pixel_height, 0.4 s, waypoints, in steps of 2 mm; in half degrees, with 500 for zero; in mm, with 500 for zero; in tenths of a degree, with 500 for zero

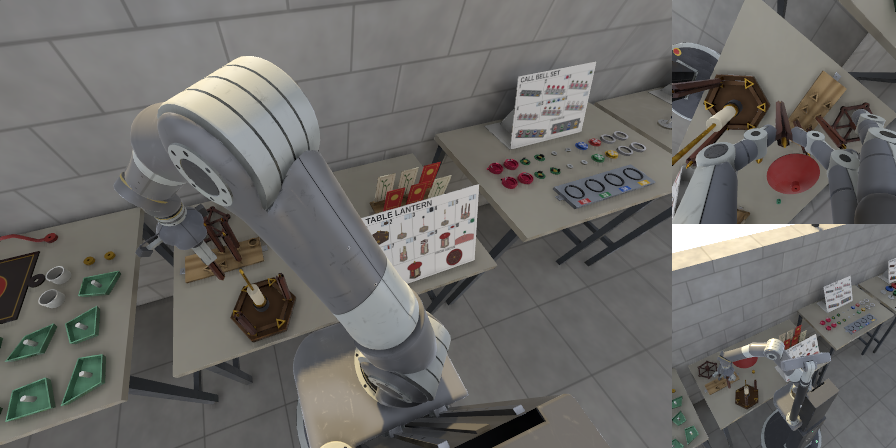R -367 652 373, -5 100 4, -76 -7 65, 16, tips 0 -21 175, 30 97 176, 0 18 177, -30 98 175. Base. Camera 1680, 0 81 58, 100 0 0

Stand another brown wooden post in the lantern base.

R209281504499551500486t500516494i500497501m500475490r500497501
